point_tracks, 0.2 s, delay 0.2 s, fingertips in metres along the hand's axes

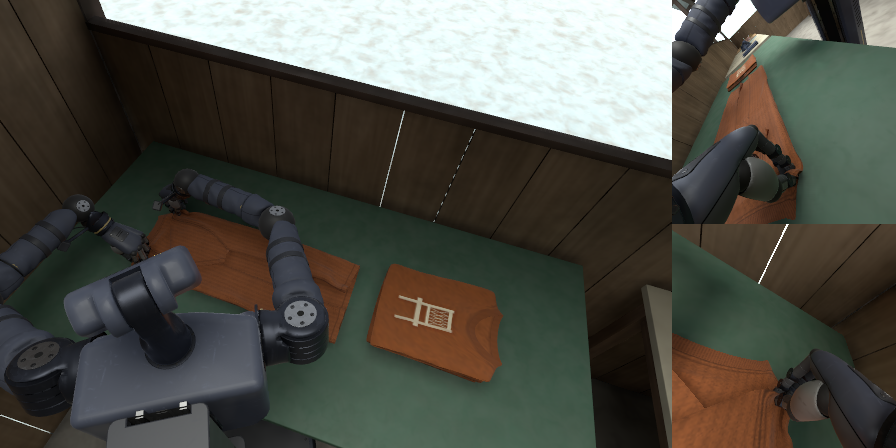R -523 -40 1311, -4 62 78, -82 -47 33, 0, tips 14 42 124, 21 52 126, 2 51 125, -13 47 121, -28 49 110. L -591 113 1189, 0 61 79, -95 -25 18, 0, tips 15 -36 125, 22 -51 126, 9 -52 125, -12 -47 121, -28 -49 109. Base. Camera 1078, 7 -60 -80
0: (165.3, 185.6, 1.217)
1: (178.1, 212.3, 1.308)
2: (173.9, 209.5, 1.315)
3 thumb: (0.014, 0.042, 0.124)
4 index: (0.021, 0.052, 0.126)
5 middle: (0.002, 0.051, 0.125)
6 ring: (-0.013, 0.047, 0.121)
7 little: (-0.028, 0.049, 0.110)
10: (119.6, 237.8, 1.093)
11: (133.7, 260.2, 1.191)
12: (139.6, 262.0, 1.187)
13 thumb: (0.015, -0.036, 0.125)
14 index: (0.022, -0.051, 0.126)
15 middle: (0.009, -0.052, 0.125)
16 ring: (-0.012, -0.047, 0.121)
17 little: (-0.028, -0.049, 0.109)
base: (0.000, 0.000, 0.000)

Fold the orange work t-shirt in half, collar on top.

0: (167.6, 184.8, 1.210)
1: (180.1, 211.5, 1.301)
2: (175.8, 208.6, 1.308)
3 thumb: (0.022, 0.085, 0.097)
4 index: (0.018, 0.025, 0.112)
5 middle: (0.005, 0.039, 0.119)
10: (122.1, 237.3, 1.086)
11: (135.5, 259.9, 1.183)
12: (141.3, 261.7, 1.179)
13 thumb: (0.021, -0.082, 0.097)
14 index: (0.018, -0.025, 0.112)
15 middle: (0.005, -0.039, 0.118)
16 ring: (-0.012, -0.048, 0.121)
17 little: (-0.028, -0.050, 0.109)
